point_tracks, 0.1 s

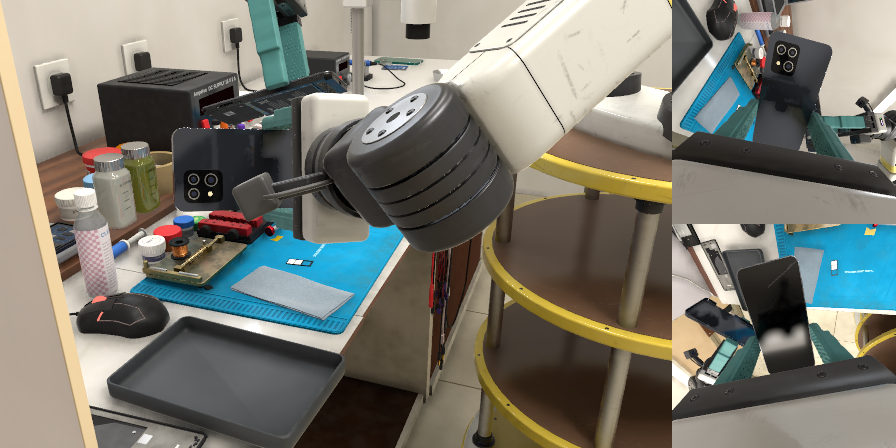R -53 -156 728, 19 98 -9, 27 4 96, 75. L -54 -52 612, -42 -7 91, -1 -100 -9, 75. Camera 1186, -2 -91 -41
0: (269.3, -16.0, 0.739)
1: (273.0, 73.7, 0.683)
2: (301.9, 94.1, 0.773)
10: (329.4, 167.9, 0.503)
11: (276.7, 117.9, 0.608)
12: (278.2, 218.0, 0.616)

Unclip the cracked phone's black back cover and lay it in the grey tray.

0: (276.9, 4.6, 0.735)
1: (277.2, 103.6, 0.693)
2: (305.9, 113.4, 0.774)
10: (308.0, 167.2, 0.494)
11: (266.8, 152.0, 0.611)
12: (262.9, 240.6, 0.597)
